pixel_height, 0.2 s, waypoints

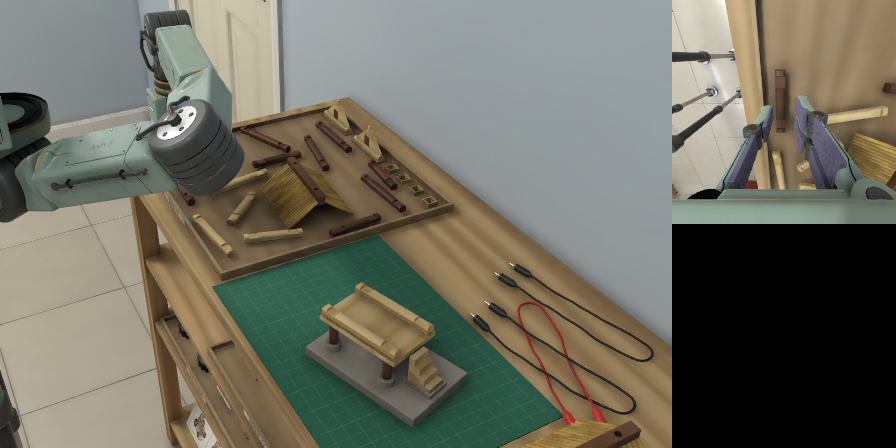R -265 719 1240, 0 100 0, 88 0 47, 27. Base. Camera 779, 1 56 83, 100 -1 0

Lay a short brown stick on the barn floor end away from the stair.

R181172044500500499495 B500500500
